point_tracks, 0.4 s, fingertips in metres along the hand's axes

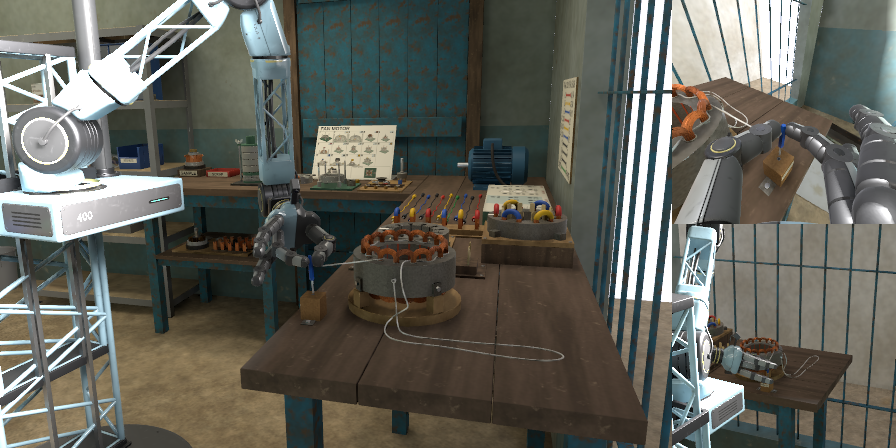R -52 64 1033, 29 45 -85, -95 9 -28, 3, tips 0 -16 176, 30 94 176, 0 11 177, -30 97 176. Base. Camera 406, -3 -97 -22
0: (292.7, 228.3, 1.135)
1: (313.2, 256.7, 1.037)
2: (301.4, 258.0, 1.030)
3 thumb: (0.000, -0.016, 0.176)
4 index: (0.030, 0.094, 0.176)
5 middle: (0.000, 0.011, 0.177)
6 ring: (-0.030, 0.097, 0.176)
base: (0.000, 0.000, 0.000)

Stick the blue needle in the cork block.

0: (291.9, 221.6, 1.133)
1: (311.6, 249.6, 1.034)
2: (301.2, 250.7, 1.029)
3 thumb: (0.000, -0.007, 0.172)
5 middle: (0.000, 0.000, 0.172)
6 ring: (-0.030, 0.098, 0.176)
